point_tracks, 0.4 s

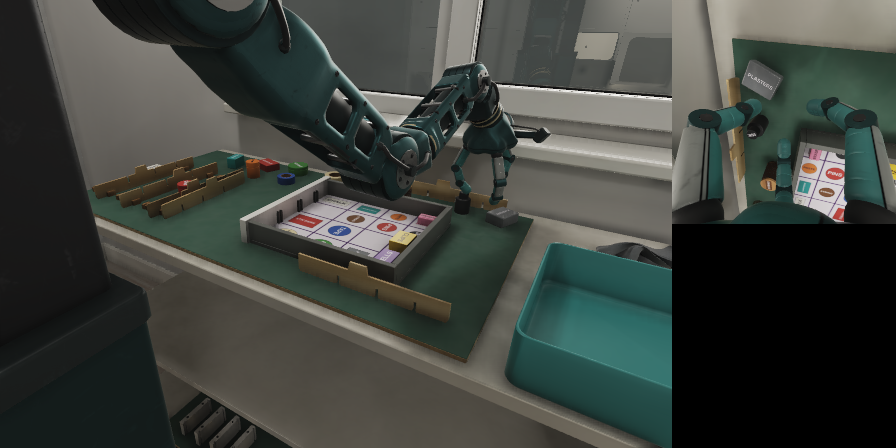R 311 -73 870, 14 84 53, -82 39 -41, 61, tips 0 -39 153, 34 20 152, -33 19 152. Base. Camera 407, 1 -90 -43
0: (488.6, 132.5, 0.807)
1: (498.8, 180.8, 0.887)
2: (472.1, 195.0, 0.854)
3: (0.000, -0.039, 0.153)
4: (0.034, 0.020, 0.152)
5: (-0.033, 0.019, 0.152)
base: (0.000, 0.000, 0.000)

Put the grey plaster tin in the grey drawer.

0: (507.3, 133.1, 0.829)
1: (522.2, 172.6, 0.913)
2: (497.8, 192.3, 0.888)
4: (0.034, 0.019, 0.152)
5: (-0.033, 0.020, 0.152)
